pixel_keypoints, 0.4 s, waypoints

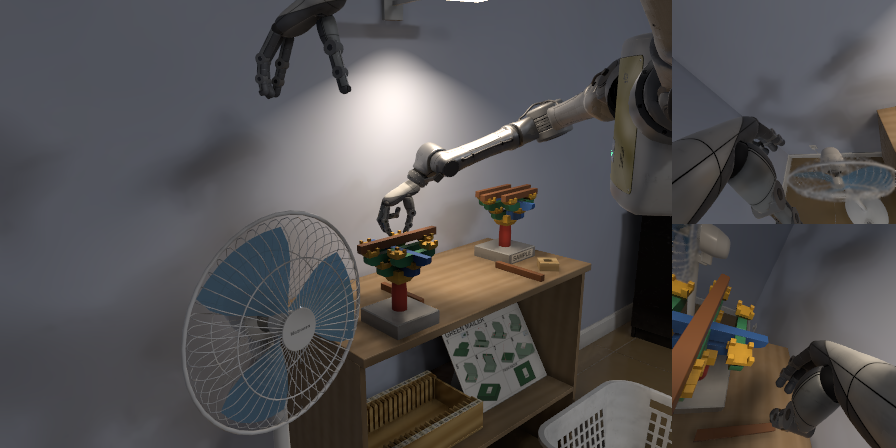R 181 19 1520, 5 97 24, -100 7 -7, 29, tips 15 28 134, 25 73 136, 7 73 136, -11 44 71. L -42 -211 799, 5 97 25, 94 4 -35, 104, tips 9 10 133, 25 -112 135, 6 -113 135, -11 -113 131. Base. Camera 629, -5 -97 -26

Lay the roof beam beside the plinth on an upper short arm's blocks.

R564525529572578538557585522t500500500i500500500m500499500r500500500 L466169500509291500436297500
